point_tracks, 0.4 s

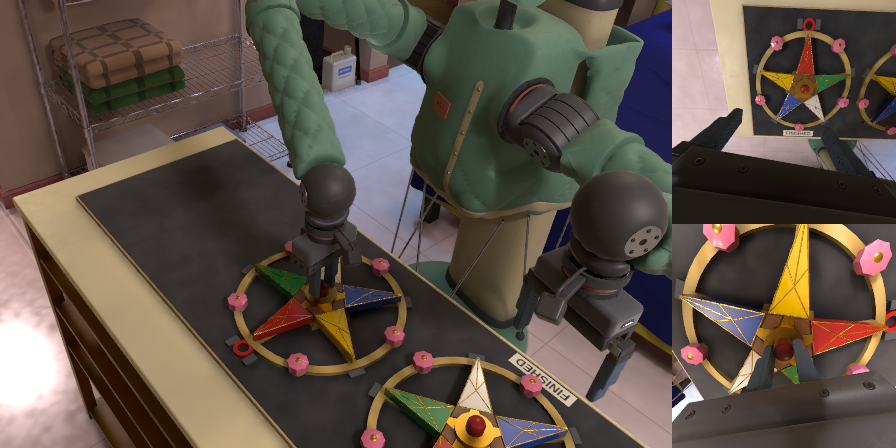R -25 109 1104, -6 78 63, -71 41 -57, 26. L 264 153 738, -6 78 63, -49 -57 66, 110. Camera 842, 6 -78 -63
0: (324.1, 232.4, 1.028)
1: (330.4, 278.2, 1.117)
2: (311.4, 290.2, 1.090)
10: (588.7, 278.9, 0.662)
11: (519.4, 315.3, 0.781)
12: (599.5, 392.5, 0.695)

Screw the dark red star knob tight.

0: (324.0, 232.8, 1.029)
1: (332.4, 277.0, 1.120)
2: (309.1, 292.1, 1.088)
10: (588.8, 278.3, 0.663)
11: (519.5, 314.7, 0.781)
12: (599.6, 391.9, 0.695)
